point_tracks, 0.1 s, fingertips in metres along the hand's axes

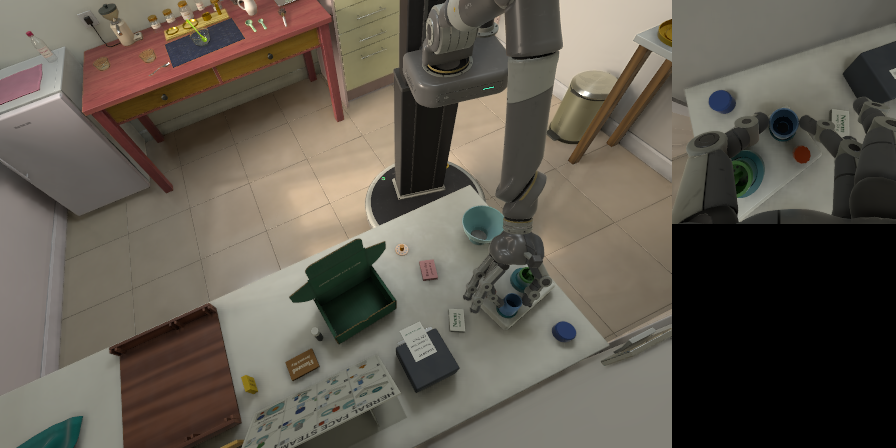R 429 181 822, 10 95 29, -99 6 14, 40, tips 0 -33 175, 30 96 175, 0 31 178, -30 97 175. Base. Camera 951, -15 -52 -84
0: (514.9, 251.6, 0.787)
1: (525.3, 297.2, 0.818)
2: (499.0, 297.9, 0.826)
3 thumb: (0.000, -0.033, 0.175)
4 index: (0.030, 0.096, 0.175)
5 middle: (0.000, 0.031, 0.178)
6 ring: (-0.030, 0.097, 0.175)
base: (0.000, 0.000, 0.000)

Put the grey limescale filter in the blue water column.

0: (517.3, 247.3, 0.771)
1: (528.4, 293.8, 0.802)
2: (501.0, 294.8, 0.810)
4 index: (0.030, 0.111, 0.168)
5 middle: (0.000, 0.032, 0.178)
6 ring: (-0.030, 0.111, 0.167)
